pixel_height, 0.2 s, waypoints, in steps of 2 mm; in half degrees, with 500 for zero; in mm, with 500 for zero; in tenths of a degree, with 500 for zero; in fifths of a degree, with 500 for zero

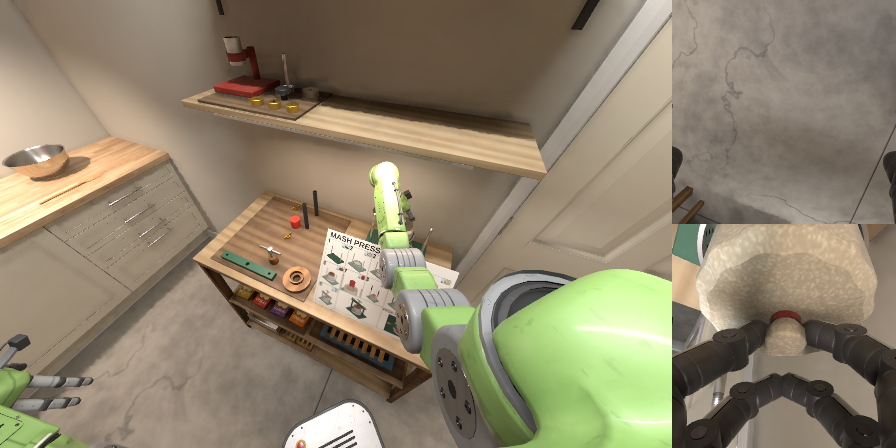R 277 621 624, 51 86 10, -19 0 98, 17, tips 20 -15 146, 18 18 146, -18 3 145, -18 -6 145. L -642 603 87, -16 96 23, 97 19 -15, 126, tips 18 74 147, 18 -74 147, -18 -74 147, -18 74 147. Base. Head -21 46. Camera 1679, 0 72 69, 100 0 0

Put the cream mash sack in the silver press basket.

R404222516500500500485t500528485i499458473m500462469r500538471 L044384538500500500500 B500500500
